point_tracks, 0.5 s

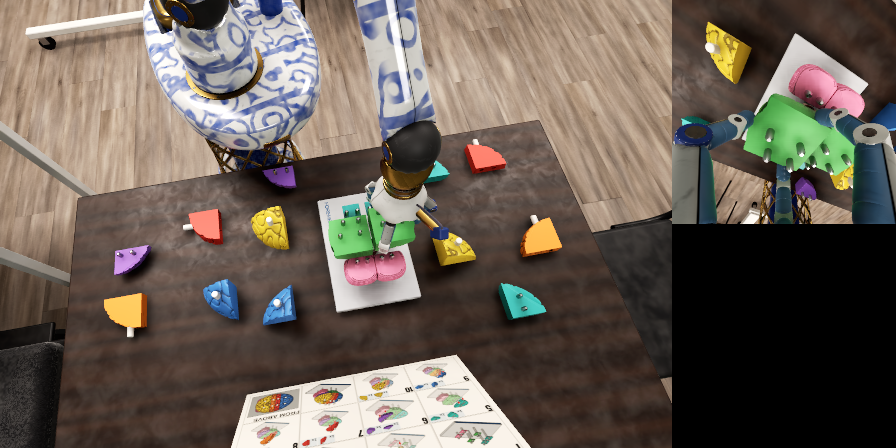R 107 -2 726, 4 40 92, -99 17 -3, 78, tips 0 -45 146, 41 23 146, -42 24 146. Base. Camera 1566, -3 -38 -92
0: (399.1, 191.7, 0.616)
1: (417.4, 217.3, 0.727)
2: (366.5, 226.2, 0.724)
3: (0.000, -0.045, 0.146)
4: (0.041, 0.023, 0.146)
5: (-0.042, 0.024, 0.146)
base: (0.000, 0.000, 0.000)

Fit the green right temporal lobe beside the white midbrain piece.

0: (396.6, 197.0, 0.630)
1: (411.0, 222.2, 0.741)
2: (368.7, 229.5, 0.738)
3: (0.000, -0.030, 0.143)
4: (0.019, 0.013, 0.141)
5: (-0.019, 0.014, 0.141)
